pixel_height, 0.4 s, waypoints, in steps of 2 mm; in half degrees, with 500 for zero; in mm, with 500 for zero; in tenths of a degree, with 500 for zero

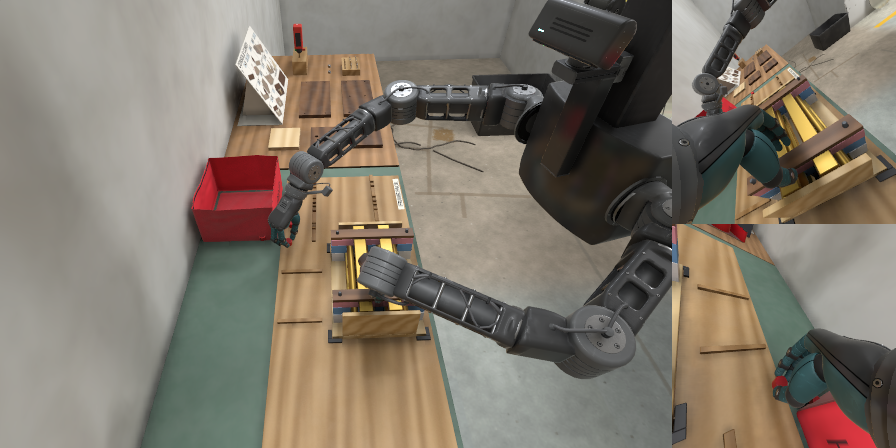R -152 861 803, -1 100 0, -68 0 -73, 13, tips 15 31 124, 24 59 126, 6 59 125, -10 40 60. L 84 766 558, -1 100 0, 4 0 -100, 36, tips 15 -21 124, 24 -72 125, 6 -73 126, -10 -41 66. Base. Camera 1698, -1 70 71, 100 1 0

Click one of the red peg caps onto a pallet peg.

R300229455500482500487t503517495i498490497m500494497r500501497 L356292485501500499499t500501500i500500500m500500500r500500500 B500500500
